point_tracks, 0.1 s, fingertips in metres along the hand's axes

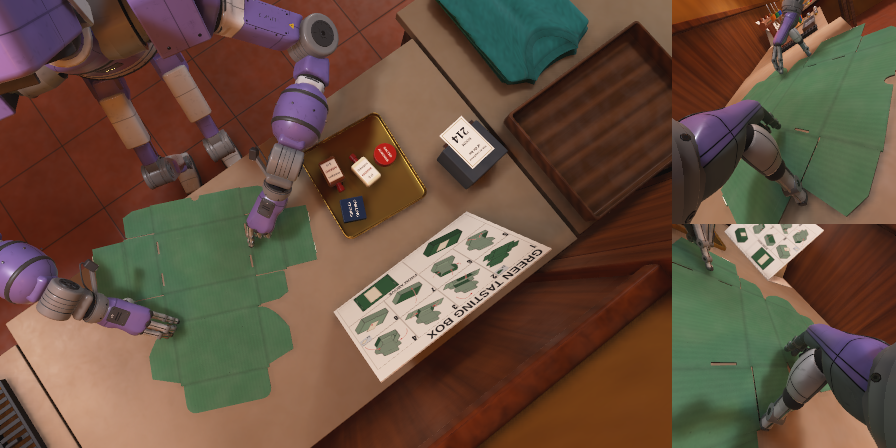R -441 217 1138, 12 20 97, 91 36 -19, 96, tips 15 -14 122, 21 106 124, 4 106 125, -13 107 122. L -182 1 1175, -6 26 96, 46 -85 26, 72, tips 15 12 123, 15 -105 124, 6 -43 74, -10 -40 66. Base. Camera 1179, 0 -15 -99
0: (125.3, 312.0, 1.021)
1: (132.7, 303.4, 1.149)
2: (173.0, 322.5, 1.127)
3 thumb: (0.015, -0.014, 0.122)
4 index: (0.021, 0.106, 0.124)
5 middle: (0.004, 0.106, 0.125)
6 ring: (-0.013, 0.107, 0.122)
10: (257.3, 209.3, 1.059)
11: (271.1, 207.9, 1.187)
12: (252.8, 239.0, 1.163)
13 thumb: (0.015, 0.012, 0.123)
14 index: (0.015, -0.105, 0.124)
15 middle: (0.006, -0.043, 0.074)
16 ring: (-0.010, -0.040, 0.066)
base: (0.000, 0.000, 0.000)

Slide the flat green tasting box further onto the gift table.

0: (125.0, 311.3, 1.026)
1: (133.3, 303.0, 1.154)
2: (173.1, 322.0, 1.130)
3 thumb: (0.015, -0.010, 0.123)
10: (257.6, 209.0, 1.061)
11: (271.0, 208.2, 1.188)
12: (252.9, 238.8, 1.164)
16 ring: (-0.010, -0.040, 0.067)
